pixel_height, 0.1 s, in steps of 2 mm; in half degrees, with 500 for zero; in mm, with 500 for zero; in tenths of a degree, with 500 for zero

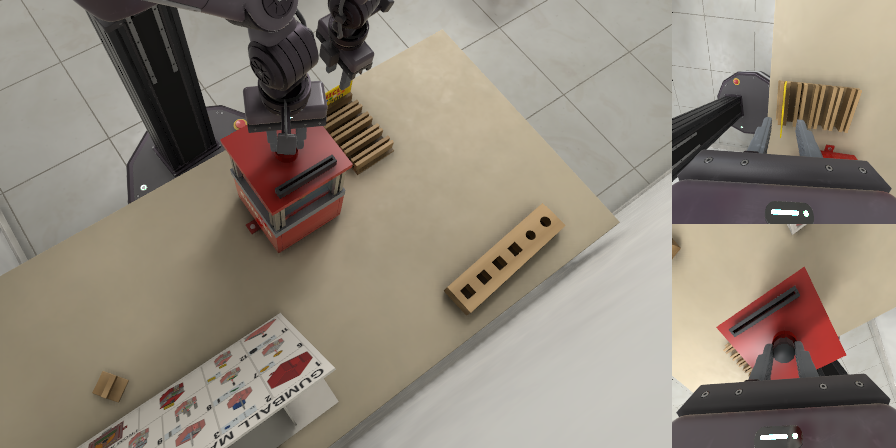R -29 722 410, 0 100 0, -99 0 -15, 30. L 62 851 635, -5 100 6, 60 8 -80, 34. Base. Camera 1783, 6 93 35, 100 -7 0

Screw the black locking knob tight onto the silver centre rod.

R285141531500501500515 L337074466500500500500 B500500500
